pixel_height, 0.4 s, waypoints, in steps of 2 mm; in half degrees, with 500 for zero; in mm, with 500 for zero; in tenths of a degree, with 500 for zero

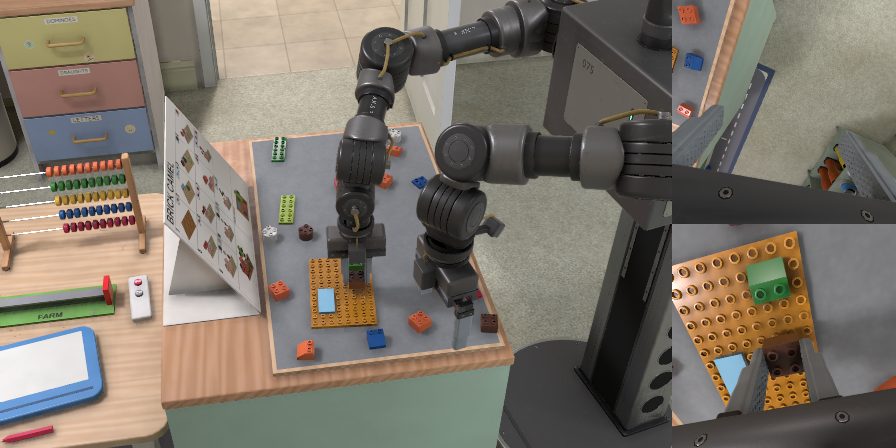R 16 1183 1207, 0 100 1, 100 0 4, 31. L 140 940 878, 0 100 0, 34 0 -94, 110. Base. Camera 2035, -1 65 76, 100 2 0

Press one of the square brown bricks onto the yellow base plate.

R356277424500500500470 L441312547
